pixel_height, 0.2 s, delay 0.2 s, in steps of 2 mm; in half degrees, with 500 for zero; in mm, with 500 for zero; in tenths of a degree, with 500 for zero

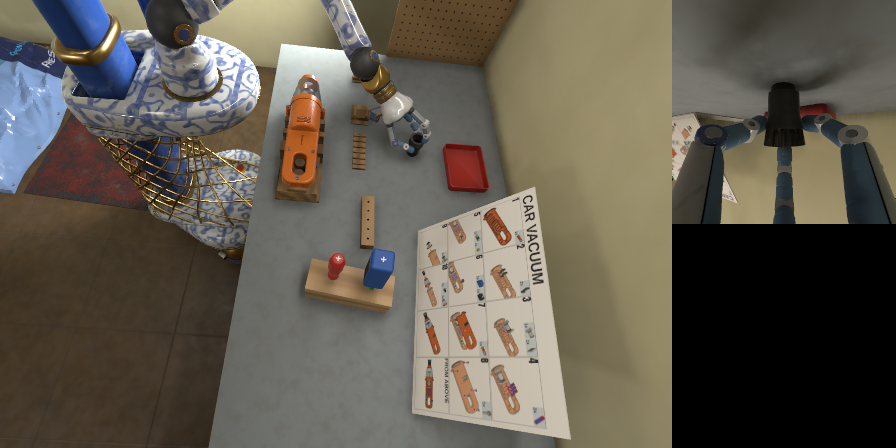R 293 743 627, 68 58 -46, 73 -42 55, 36, tips 0 -29 147, 26 15 147, -16 10 143. Base. Camera 1582, 8 90 44, 100 -8 0

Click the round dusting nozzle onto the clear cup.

R417141418500500500485t500507498i493492497m500499500
